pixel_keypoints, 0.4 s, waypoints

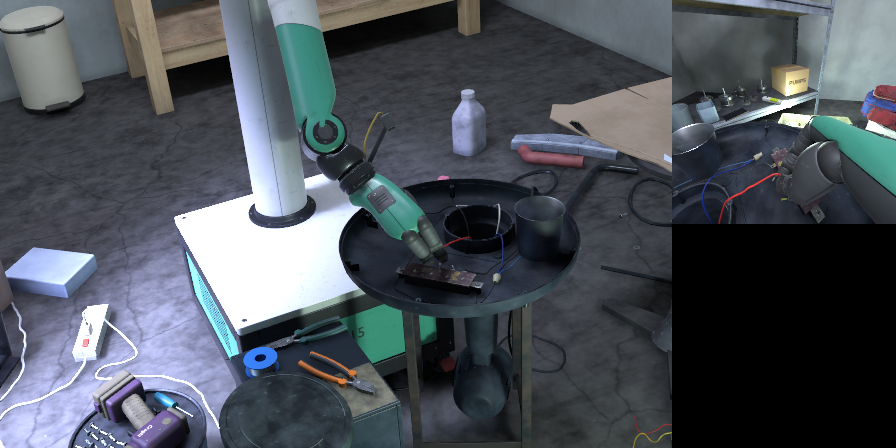R 166 46 1484, 57 60 56, 30 49 -82, 0, tips 21 50 153, 25 68 155, 9 55 80. Camera 1303, -11 -86 -51

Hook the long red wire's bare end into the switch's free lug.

R560475500t501511496i502488496m500500500
